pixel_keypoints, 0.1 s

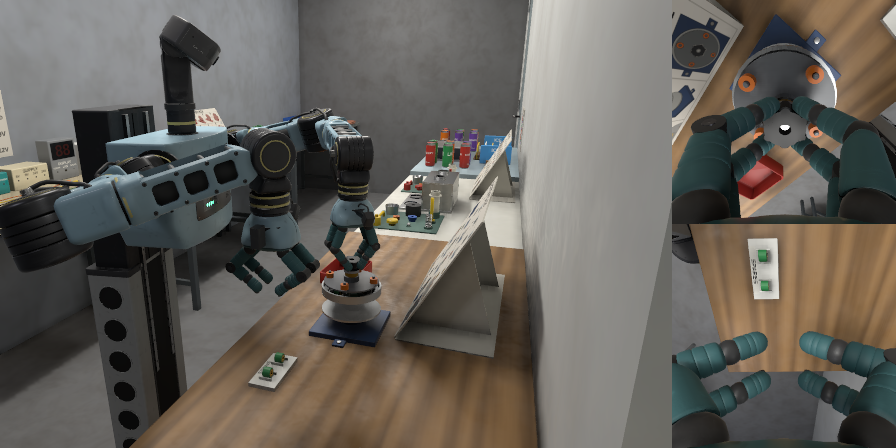R -97 109 770, 1 96 30, 95 9 -31, 22, tips 19 -19 109, 19 19 109, -19 19 109, -19 -19 109. L 33 76 1006, 0 95 30, -95 9 -31, 10, tips 19 15 129, 19 -11 129, -19 -15 130, -19 13 129. Base. Camera 517, 0 -96 -30

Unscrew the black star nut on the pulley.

R434493500426599500450605500t500500500i500500500m500500500r500500500 L516469500512556496517552503t499498500i500503499m500506498r500496499 B500500500
